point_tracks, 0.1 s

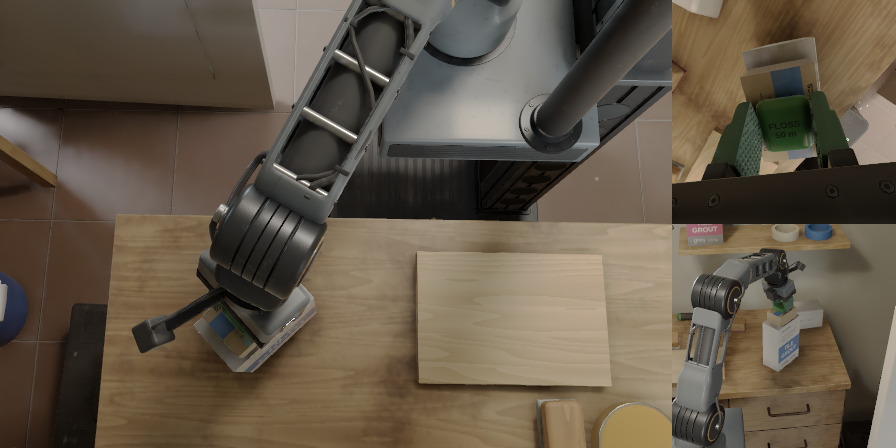R -95 89 679, -23 40 88, -68 -72 15, 41. Camera 924, 1 -22 -98
0: (257.1, 269.6, 0.573)
1: (261.8, 331.5, 0.674)
2: (223.2, 287.7, 0.684)

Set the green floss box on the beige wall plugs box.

0: (257.6, 271.5, 0.577)
1: (269.9, 340.7, 0.677)
2: (216.3, 279.9, 0.689)
